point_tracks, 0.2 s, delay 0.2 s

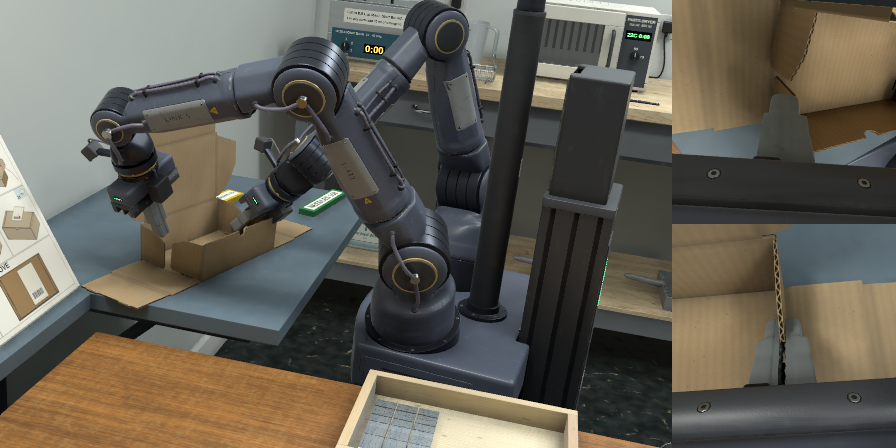R -184 -1 1691, -65 51 57, 52 -24 82, 2. L -290 7 1466, 14 75 65, 52 -62 60, 0. Base. Camera 617, 9 -94 -34
0: (277.3, 189.3, 1.623)
1: (235.0, 224.1, 1.682)
2: (242.2, 221.3, 1.700)
10: (138.2, 169.9, 1.388)
11: (162.9, 223.3, 1.472)
12: (155.3, 230.8, 1.460)
base: (0.000, 0.000, 0.000)

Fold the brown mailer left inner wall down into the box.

0: (277.2, 191.3, 1.624)
1: (235.3, 225.9, 1.683)
2: (241.8, 223.3, 1.700)
10: (133.0, 173.5, 1.376)
11: (158.1, 227.2, 1.460)
12: (150.3, 234.8, 1.448)
